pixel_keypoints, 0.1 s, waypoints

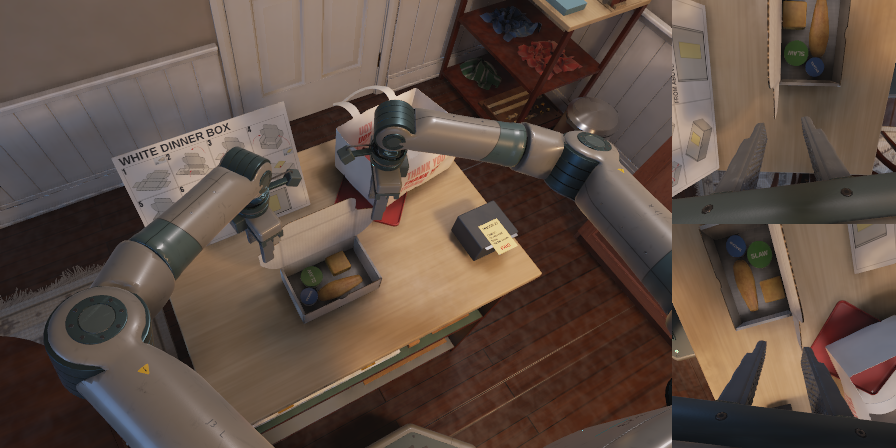R 89 -44 1041, -5 50 86, -6 -87 50, 46. L -159 48 977, -4 50 86, 61 70 -38, 46. Base. Camera 1106, 4 -51 -86

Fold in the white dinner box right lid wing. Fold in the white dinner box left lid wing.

R540414520539479519529445516 L425480519436542516425506519 B500500500
